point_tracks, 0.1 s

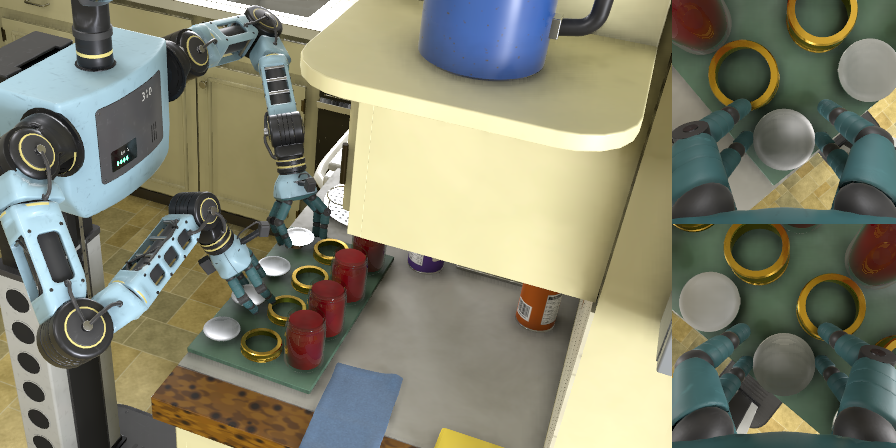R -149 123 1602, 42 66 62, 29 55 -78, 63, tips 19 -39 132, 19 40 131, -19 40 131, -19 -40 131. L -70 24 1759, 14 97 19, -88 21 -42, 62, tips 19 39 131, 19 -39 131, -19 -39 131, -19 40 131. Base. Camera 1041, 7 -83 -56
0: (223.3, 247.5, 1.528)
1: (250.8, 275.3, 1.635)
2: (260.5, 302.1, 1.570)
3: (0.019, -0.039, 0.132)
4: (0.019, 0.040, 0.131)
5: (-0.019, 0.040, 0.131)
6: (-0.019, -0.040, 0.131)
10: (292.3, 177.6, 1.736)
11: (282.9, 239.0, 1.742)
12: (318.6, 230.6, 1.776)
13: (0.019, 0.039, 0.131)
14: (0.019, -0.039, 0.131)
15: (-0.019, -0.039, 0.131)
16: (-0.019, 0.040, 0.131)
base: (0.000, 0.000, 0.000)

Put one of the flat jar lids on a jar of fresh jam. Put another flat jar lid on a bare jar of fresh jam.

0: (223.5, 246.1, 1.527)
1: (251.0, 274.1, 1.634)
2: (260.7, 300.8, 1.569)
4: (0.019, 0.039, 0.131)
5: (-0.019, 0.039, 0.131)
6: (-0.019, -0.038, 0.131)
10: (292.5, 176.5, 1.736)
11: (283.2, 237.9, 1.741)
12: (318.7, 229.6, 1.775)
15: (-0.019, -0.038, 0.131)
16: (-0.019, 0.038, 0.131)
